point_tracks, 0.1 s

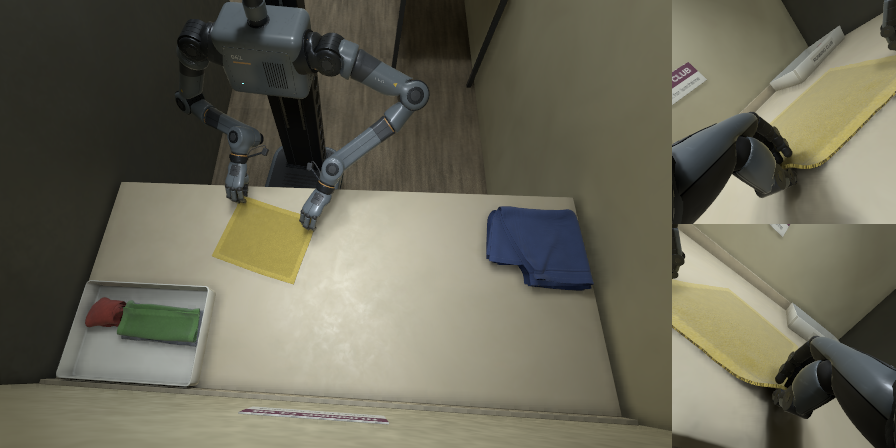R -346 -101 1317, -2 62 79, -24 76 -60, 8, tips 18 35 123, 25 60 124, 6 59 124, -14 58 121. L -95 -12 1273, -11 59 80, 50 -67 55, 18, tips 17 -29 124, 25 -64 125, 6 -64 125, -14 -63 121. Base. Camera 1196, -4 -39 -92
0: (236.0, 172.7, 1.223)
1: (244.1, 193.4, 1.326)
2: (241.1, 198.7, 1.309)
3: (0.018, 0.035, 0.123)
4: (0.025, 0.060, 0.124)
5: (0.006, 0.059, 0.124)
6: (-0.014, 0.058, 0.121)
10: (310.3, 198.5, 1.177)
11: (311.5, 216.3, 1.284)
12: (305.8, 223.3, 1.263)
13: (0.017, -0.029, 0.124)
14: (0.025, -0.064, 0.125)
15: (0.006, -0.064, 0.125)
16: (-0.014, -0.063, 0.121)
base: (0.000, 0.000, 0.000)

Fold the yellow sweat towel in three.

0: (236.4, 171.5, 1.224)
1: (245.0, 191.2, 1.330)
2: (240.9, 198.7, 1.306)
3: (0.017, 0.027, 0.124)
4: (0.026, 0.067, 0.125)
5: (0.006, 0.066, 0.125)
6: (-0.015, 0.066, 0.121)
10: (310.7, 197.6, 1.177)
11: (312.4, 214.8, 1.287)
12: (305.5, 223.3, 1.261)
13: (0.017, -0.023, 0.124)
14: (0.026, -0.070, 0.125)
15: (0.006, -0.070, 0.125)
16: (-0.015, -0.070, 0.121)
